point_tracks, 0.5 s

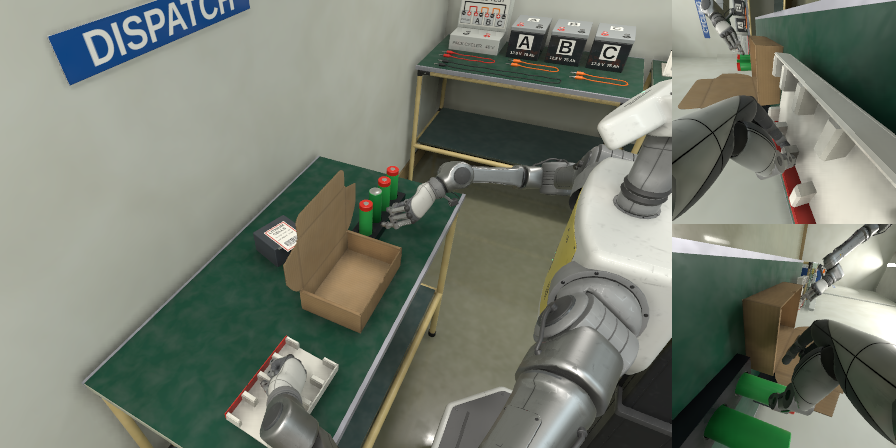R 156 -21 1293, -81 19 56, -34 63 -70, 31, tips 13 18 134, 17 84 135, 7 47 80, -11 43 71. L -147 343 959, -64 23 73, -52 57 -63, 0, tips 17 -39 134, 18 -61 136, 7 -48 69, -11 -45 61. Base. Camera 939, -3 -76 -65
0: (424.5, 207.2, 1.226)
1: (389.5, 210.6, 1.311)
2: (385.1, 221.2, 1.275)
3: (0.013, 0.018, 0.134)
4: (0.017, 0.084, 0.135)
5: (0.007, 0.047, 0.080)
6: (-0.011, 0.043, 0.071)
10: (300.2, 380.3, 0.871)
11: (265.7, 382.0, 0.953)
12: (271.3, 374.8, 0.965)
13: (0.017, -0.039, 0.134)
14: (0.018, -0.061, 0.136)
15: (0.007, -0.048, 0.069)
16: (-0.011, -0.045, 0.061)
base: (0.000, 0.000, 0.000)

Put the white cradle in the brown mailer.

0: (424.6, 207.2, 1.227)
1: (389.6, 210.6, 1.312)
2: (385.2, 221.1, 1.276)
3: (0.013, 0.018, 0.135)
10: (326.4, 319.2, 0.911)
11: (290.9, 326.4, 0.992)
12: (295.9, 320.1, 1.005)
13: (0.021, -0.072, 0.119)
14: (0.024, -0.027, 0.117)
15: (0.007, -0.048, 0.067)
16: (-0.011, -0.047, 0.060)
